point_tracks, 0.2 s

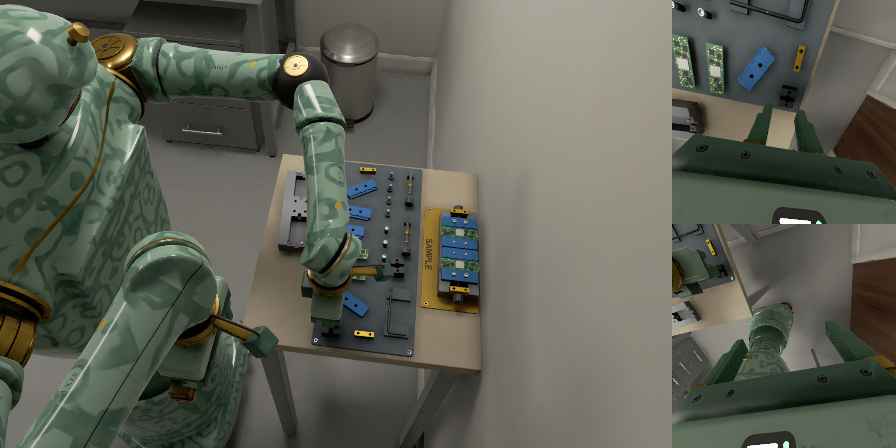R -155 167 666, -1 55 83, -13 83 -55, 110. L -11 154 945, -2 55 84, -13 83 -55, 32. Base. Camera 1804, 1 -55 -83
0: (189.8, 318.4, 0.566)
1: (223.6, 309.5, 0.702)
2: (196.3, 410.5, 0.631)
10: (329.2, 279.1, 0.845)
11: (326.6, 324.1, 0.931)
12: (330.7, 297.1, 0.960)
base: (0.000, 0.000, 0.000)

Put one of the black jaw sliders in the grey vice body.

0: (189.7, 317.9, 0.566)
1: (223.4, 309.0, 0.702)
2: (196.2, 410.1, 0.631)
10: (330.2, 287.1, 0.859)
11: (328.1, 331.2, 0.944)
12: (332.0, 304.5, 0.973)
